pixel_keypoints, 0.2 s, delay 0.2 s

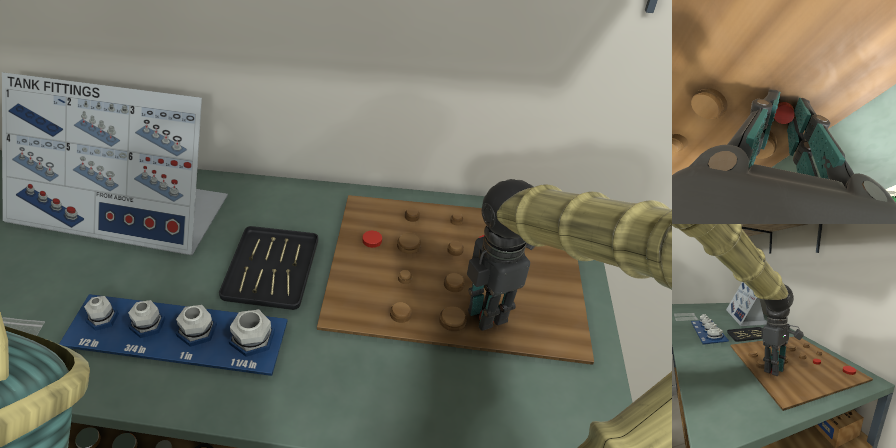R 262 148 1081, 1 74 67, 36 62 -69, 23. Base. Camera 869, -1 -74 -67

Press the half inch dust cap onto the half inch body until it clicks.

R663547494646611492656632498 B500500500
